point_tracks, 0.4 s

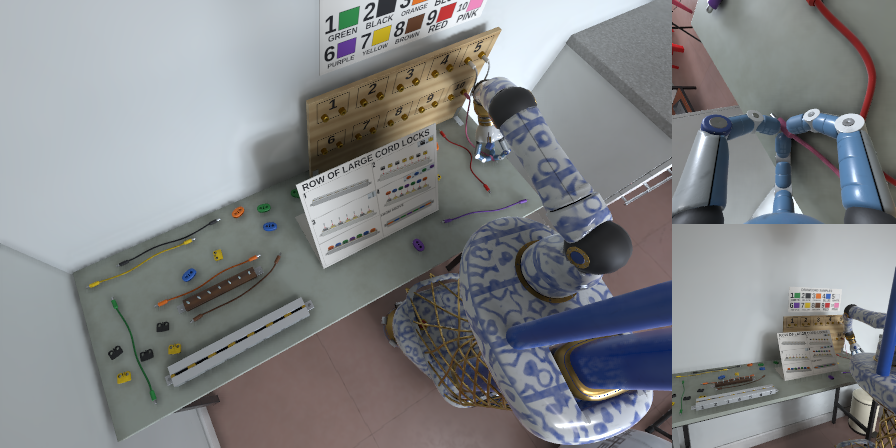R 545 -229 1236, 36 69 63, -63 -31 71, 10, tips 0 -13 132, 12 5 132, -11 5 132. Base. Camera 1016, 4 -41 -91
0: (488.1, 128.0, 1.160)
1: (495.4, 158.2, 1.225)
2: (487.2, 156.7, 1.246)
3: (0.000, -0.013, 0.132)
4: (0.012, 0.005, 0.132)
5: (-0.011, 0.005, 0.132)
base: (0.000, 0.000, 0.000)

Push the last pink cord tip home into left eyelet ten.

0: (495.2, 121.7, 1.124)
1: (496.3, 152.1, 1.205)
2: (490.7, 150.5, 1.217)
3: (0.000, -0.010, 0.130)
4: (0.005, 0.003, 0.127)
5: (-0.004, 0.003, 0.127)
base: (0.000, 0.000, 0.001)
